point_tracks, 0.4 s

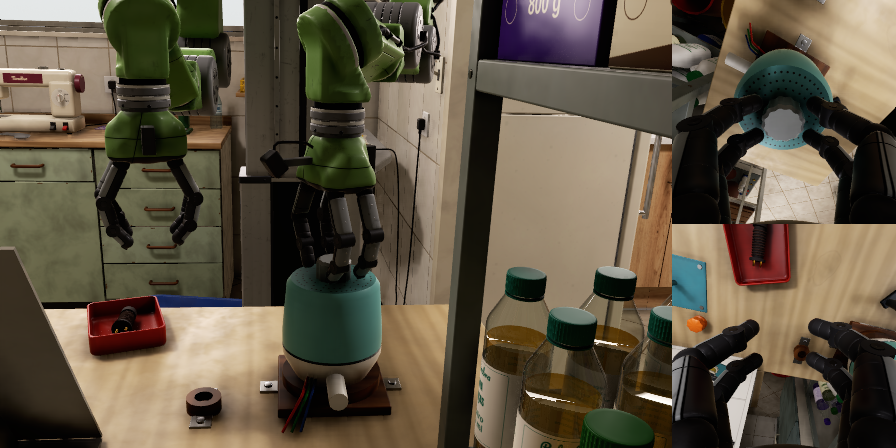R -228 9 765, -3 96 28, 94 -7 33, 44, tips 19 -30 146, 18 30 146, -18 30 147, -18 -30 146. L -3 44 723, -3 96 28, -51 -25 82, 39, tips 18 28 146, 18 -27 146, -18 -28 146, -18 27 146. Base. Camera 409, 2 -96 -28
0: (145.1, 132.9, 0.732)
1: (123.5, 231.9, 0.755)
2: (177.5, 228.2, 0.776)
3: (0.019, -0.030, 0.146)
4: (0.018, 0.030, 0.146)
5: (-0.018, 0.030, 0.147)
6: (-0.018, -0.030, 0.146)
10: (335.5, 159.0, 0.690)
11: (320.2, 253.3, 0.748)
12: (346.2, 268.5, 0.699)
13: (0.018, 0.028, 0.146)
14: (0.018, -0.027, 0.146)
15: (-0.018, -0.028, 0.146)
16: (-0.018, 0.027, 0.146)
base: (0.000, 0.000, 0.000)

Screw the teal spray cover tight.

0: (145.0, 133.0, 0.732)
1: (123.4, 232.1, 0.754)
2: (177.3, 228.4, 0.775)
3: (0.019, -0.031, 0.146)
6: (-0.018, -0.030, 0.147)
10: (335.3, 159.2, 0.690)
11: (310.9, 257.0, 0.734)
12: (355.2, 264.8, 0.712)
13: (0.019, 0.027, 0.147)
15: (-0.018, -0.026, 0.146)
